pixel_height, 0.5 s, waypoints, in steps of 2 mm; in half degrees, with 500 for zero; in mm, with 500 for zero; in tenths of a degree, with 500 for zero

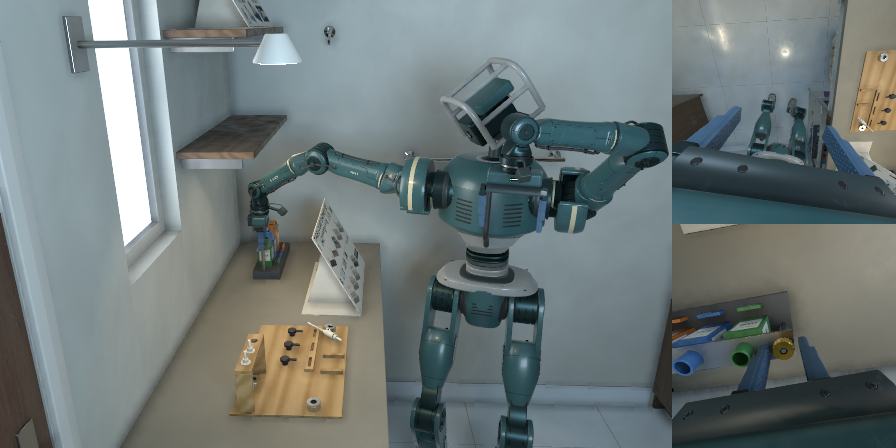R -276 753 1894, 0 100 0, 2 0 -100, 39. L 379 422 1173, 0 100 0, -94 0 33, 110. Base. Camera 1683, 0 34 94, 100 1 0

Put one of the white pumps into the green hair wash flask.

R260239477500493499500 B500500500
